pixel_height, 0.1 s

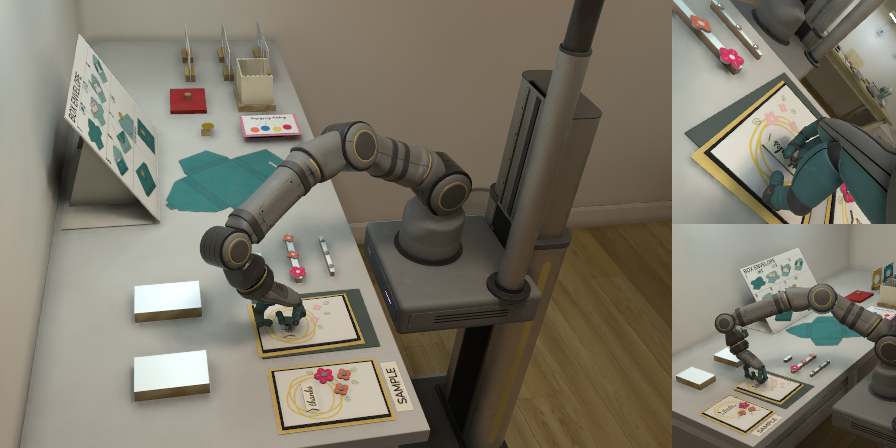R -36 891 924, -8 100 -2, 97 8 22, 10, tips 14 23 90, 15 55 91, 5 37 62. Base. Camera 900, 4 58 81, 100 -7 0

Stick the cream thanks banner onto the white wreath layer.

R277327005500500500501t500499499i500501501m500500500 B500500500
